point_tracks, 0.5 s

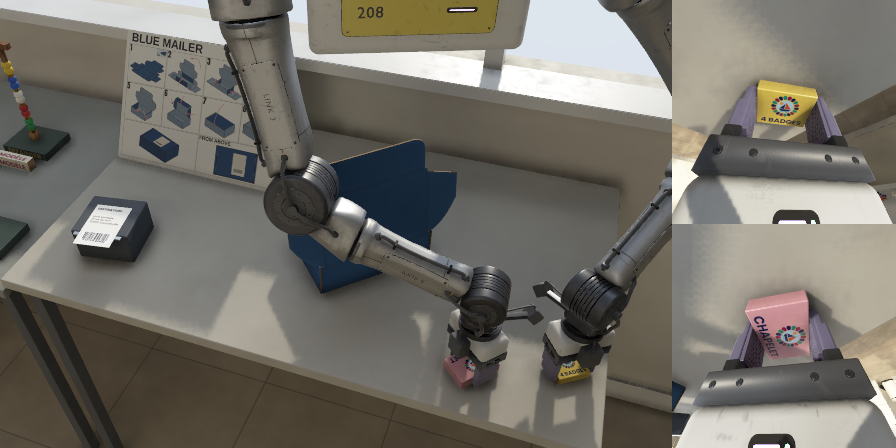R 236 240 1167, 1 73 68, 46 60 -65, 54. L 401 242 1161, 1 73 69, 97 -18 17, 59. Base. Camera 1778, -2 -73 -69
0: (480.2, 317.5, 1.085)
1: (458.6, 346.2, 1.191)
2: (484.1, 377.6, 1.143)
10: (584.0, 319.6, 1.079)
11: (588.1, 358.3, 1.168)
12: (546.4, 368.1, 1.155)
base: (0.000, 0.000, 0.000)

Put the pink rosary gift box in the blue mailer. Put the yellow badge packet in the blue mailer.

0: (485.6, 290.3, 1.040)
1: (463.2, 323.4, 1.145)
2: (488.7, 353.5, 1.098)
10: (593.5, 293.1, 1.034)
11: (596.2, 335.6, 1.123)
12: (554.7, 345.2, 1.110)
